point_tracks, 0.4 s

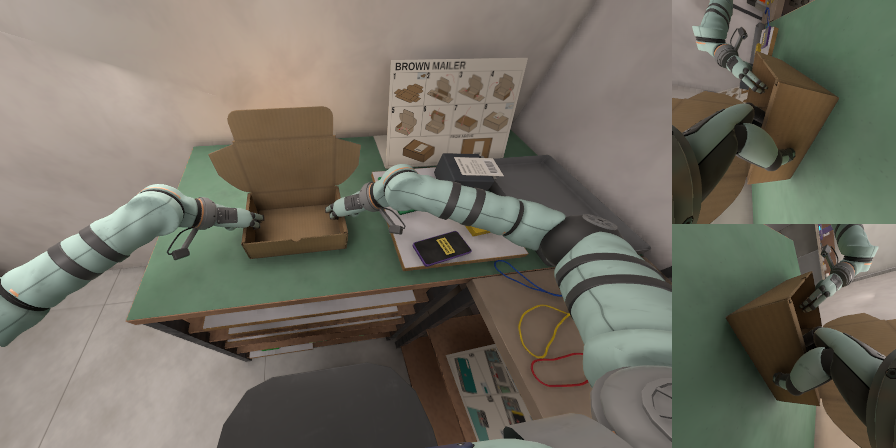R 12 -22 603, -14 18 97, -99 4 -15, 5, tips 8 31 102, 18 48 104, 3 50 103. L -216 4 576, -1 18 98, -99 14 -4, 5, tips 9 -32 102, 18 -48 104, 3 -50 104. Base. Head -8 44. Camera 503, 2 -59 -80
0: (348.4, 202.2, 0.486)
1: (344.0, 214.4, 0.605)
2: (334.7, 214.8, 0.601)
3: (0.008, 0.031, 0.102)
4: (0.018, 0.048, 0.104)
5: (0.003, 0.050, 0.103)
10: (228.3, 214.8, 0.458)
11: (244.7, 225.5, 0.575)
12: (254.7, 224.1, 0.576)
13: (0.009, -0.032, 0.102)
14: (0.018, -0.048, 0.104)
15: (0.003, -0.050, 0.104)
base: (0.000, 0.000, 0.000)
head: (-0.138, 0.766)

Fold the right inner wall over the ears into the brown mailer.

0: (349.4, 200.4, 0.489)
1: (346.1, 213.7, 0.607)
2: (335.4, 214.1, 0.603)
3: (0.009, 0.030, 0.102)
4: (0.018, 0.050, 0.104)
5: (0.004, 0.052, 0.104)
10: (231.3, 213.3, 0.460)
11: (245.9, 225.2, 0.577)
12: (257.3, 223.6, 0.578)
13: (0.009, -0.030, 0.102)
14: (0.018, -0.049, 0.104)
15: (0.003, -0.053, 0.104)
head: (-0.136, 0.767)
